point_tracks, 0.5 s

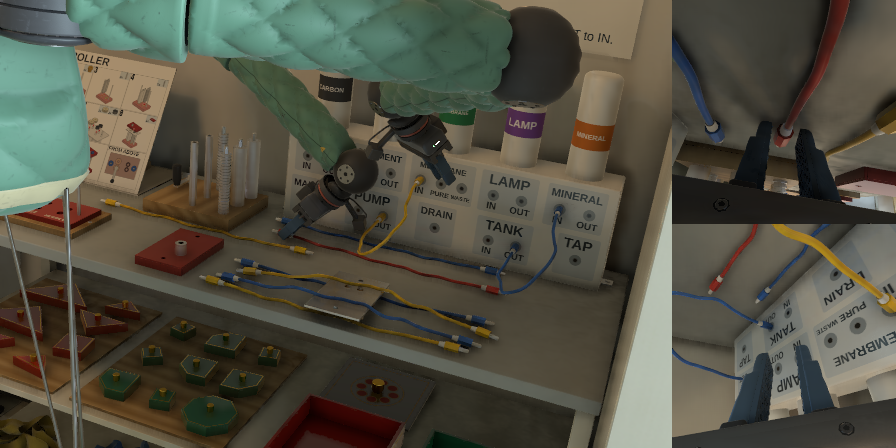R 200 -92 1610, 49 64 58, -47 -37 80, 22. L -98 14 1784, -66 56 51, -41 29 -86, 23. Base. Camera 1535, 9 -93 -37
0: (414.2, 128.1, 1.540)
1: (449.2, 177.4, 1.593)
2: (436.2, 170.1, 1.627)
10: (325.4, 196.4, 1.723)
11: (282.6, 232.9, 1.766)
12: (292.3, 226.6, 1.803)
base: (0.000, 0.000, 0.000)

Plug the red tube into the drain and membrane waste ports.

0: (414.3, 128.1, 1.540)
1: (449.3, 177.5, 1.593)
2: (436.2, 170.2, 1.627)
10: (325.3, 196.1, 1.724)
11: (285.2, 230.9, 1.776)
12: (289.7, 228.0, 1.793)
